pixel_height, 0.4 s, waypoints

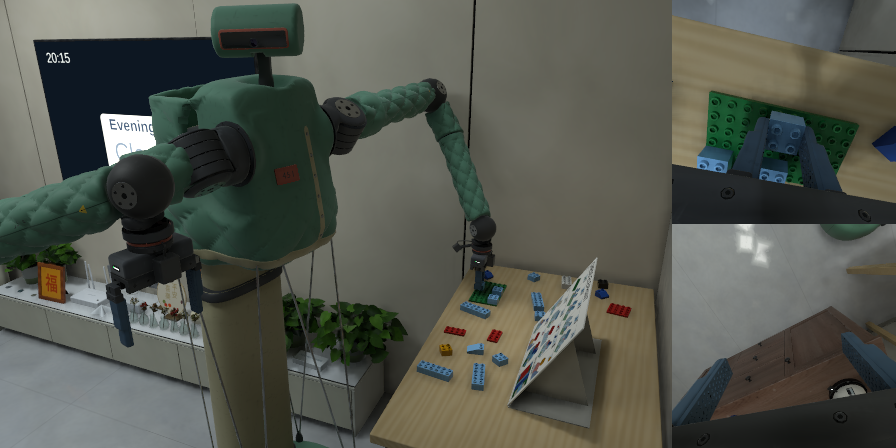R -275 432 761, 0 100 0, 65 0 76, 110. L 468 935 1830, 0 100 0, 45 0 89, 30. Base. Camera 970, -1 35 94, 100 4 0

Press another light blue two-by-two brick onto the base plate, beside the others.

R162319538500500500500 L478284030500500500470 B500500500
